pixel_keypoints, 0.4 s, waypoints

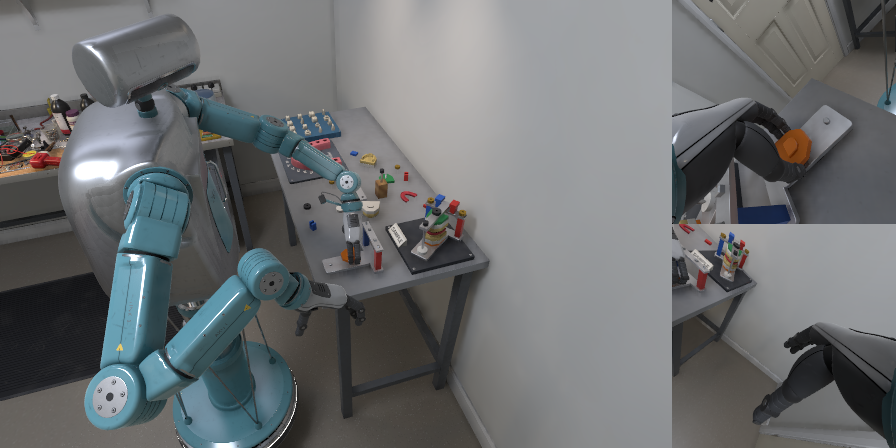R -15 199 845, 4 76 65, 96 -20 19, 96, tips 15 -12 123, 21 106 124, 4 106 125. L 48 91 1312, 4 76 65, -17 -63 75, 52, tips 15 -12 124, 24 -78 125, 6 -79 125. Base. Camera 963, -4 -76 -65

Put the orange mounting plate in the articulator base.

R488587500 L514499501513533497517552505t501486499i499508499m500506499 B500500500
